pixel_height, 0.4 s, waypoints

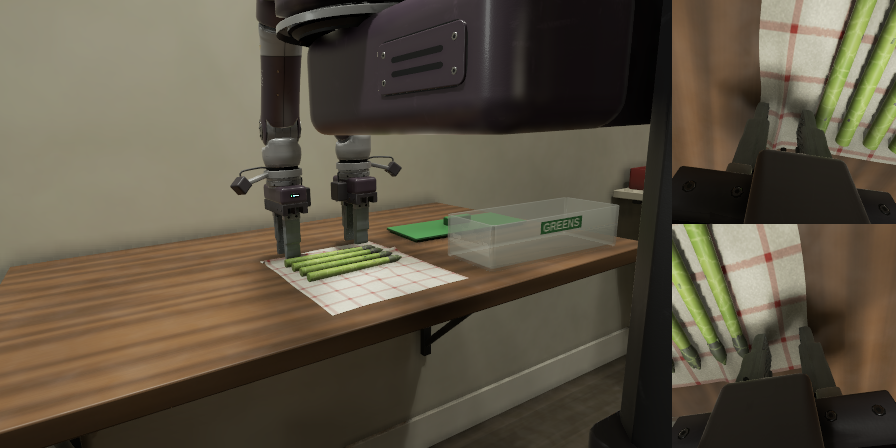R 31 225 898, 0 100 0, -48 0 88, 30. L -100 227 822, 0 100 0, 48 0 -88, 30. Base. Camera 250, -1 22 98, 100 4 0

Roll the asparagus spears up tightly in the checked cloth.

R355241011501500501500 L288255009501500500500 B500500500
